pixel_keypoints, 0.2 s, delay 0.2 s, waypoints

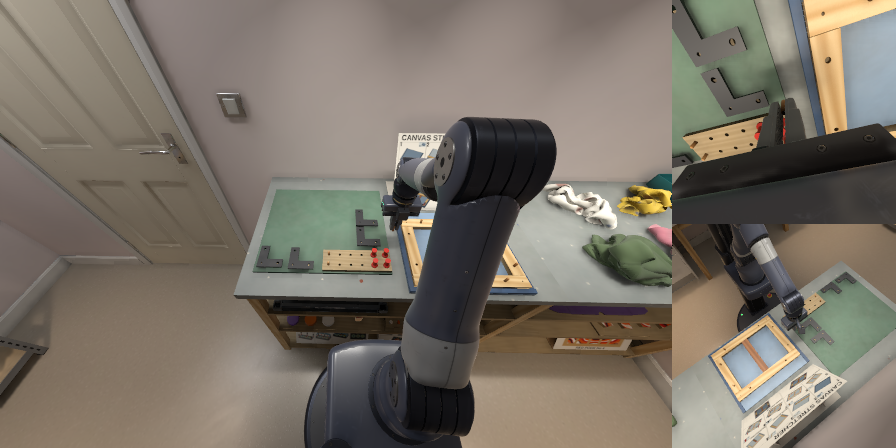R 198 7 760, -1 65 76, 100 2 0, 7. Base. Camera 682, 0 -65 -76

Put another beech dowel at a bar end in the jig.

R583465554571501547576502547 B500500500
